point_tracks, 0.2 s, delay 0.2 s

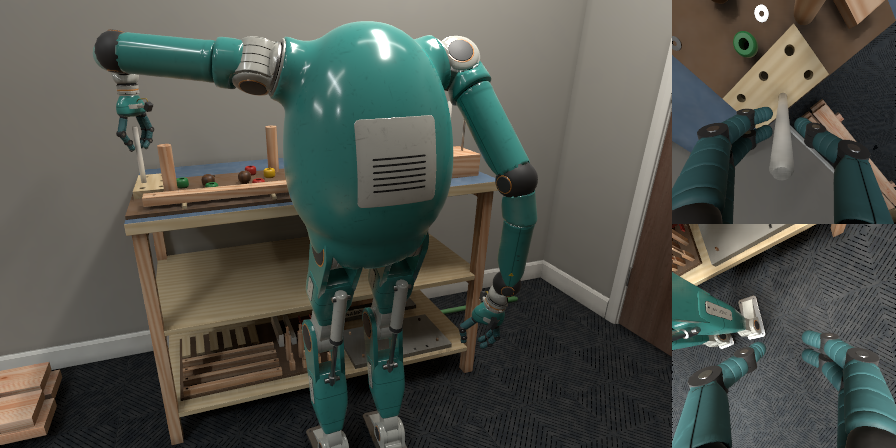R 407 343 1357, -20 79 58, 98 16 13, 39, tips 0 -29 145, 12 28 147, -12 28 147. L -606 -241 1398, 1 93 36, -46 33 -82, 24, tips 0 21 146, 12 -20 146, -12 -20 146. Base. Camera 1237, -1 -93 -37
0: (488.8, 311.6, 1.288)
1: (463.2, 337.8, 1.353)
2: (482.1, 340.4, 1.361)
3: (0.000, -0.029, 0.145)
4: (0.012, 0.028, 0.147)
5: (-0.012, 0.028, 0.147)
10: (129.3, 103.3, 1.355)
11: (130.3, 145.1, 1.380)
12: (142.1, 142.4, 1.416)
13: (0.000, 0.021, 0.146)
14: (0.012, -0.020, 0.146)
15: (-0.012, -0.020, 0.146)
base: (0.000, 0.000, 0.000)

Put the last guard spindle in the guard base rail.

0: (488.8, 311.6, 1.288)
1: (463.1, 337.8, 1.353)
2: (482.1, 340.4, 1.361)
4: (0.012, 0.028, 0.146)
5: (-0.012, 0.028, 0.146)
10: (129.3, 103.3, 1.355)
11: (132.5, 144.6, 1.387)
12: (140.0, 142.9, 1.410)
13: (0.000, 0.011, 0.146)
14: (0.012, -0.012, 0.147)
15: (-0.012, -0.012, 0.147)
